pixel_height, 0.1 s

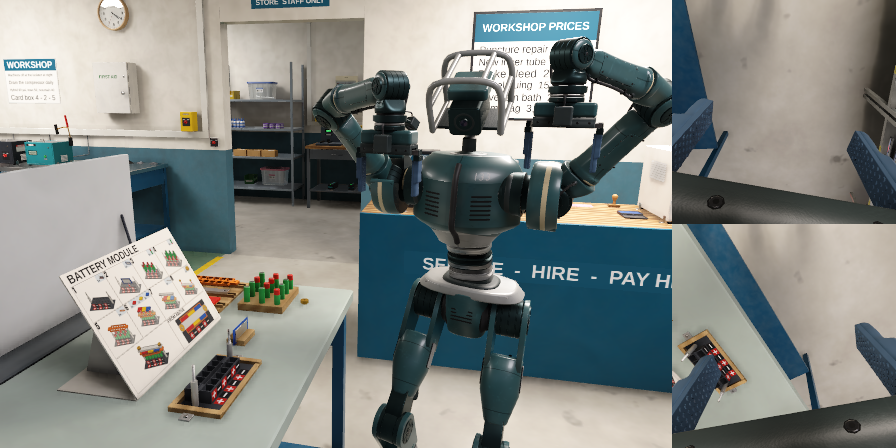R 111 175 1055, 0 100 0, 88 0 -48, 110. L 448 116 1008, 0 100 0, 88 0 -47, 110. Base. Camera 610, 0 23 97, 100 -1 0

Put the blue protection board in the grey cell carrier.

R386187435 L558163494500500500500 B554509444
